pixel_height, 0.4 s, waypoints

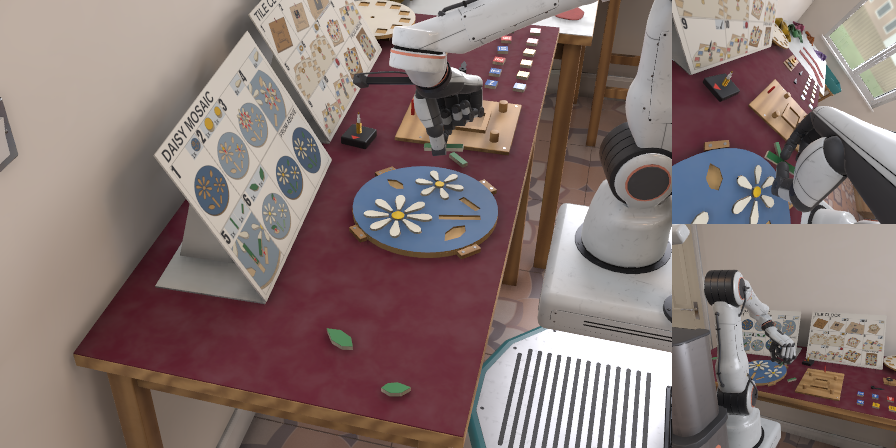R 177 903 1402, 18 98 -8, 28 2 96, 0, tips 24 50 155, 26 77 157, 9 63 97, -14 58 87, -31 57 78. Base. Camera 969, -2 61 79, 100 3 0

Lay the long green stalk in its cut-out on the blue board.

R457187057501484499501t501503499i500498498m500499501r500500500l501500500 B500500500
